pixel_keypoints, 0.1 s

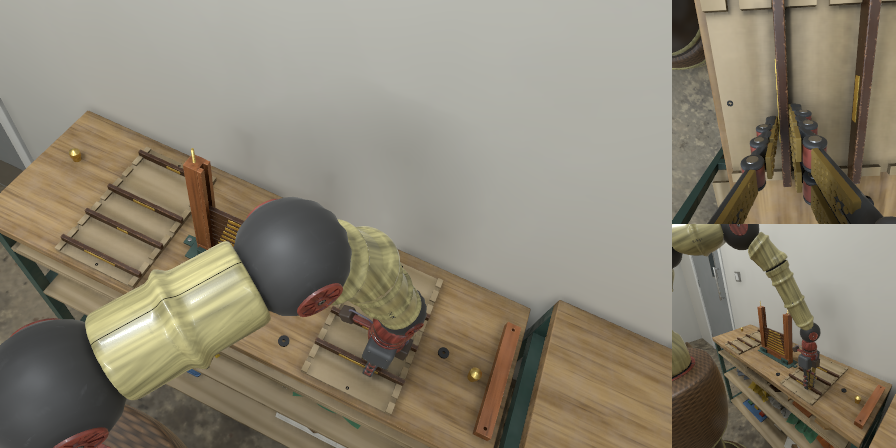R 72 287 1114, -12 54 83, 42 -73 53, 10. Base. Camera 1103, 12 -55 -83

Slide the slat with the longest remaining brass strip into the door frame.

R546675495533713498537700493 B500500500
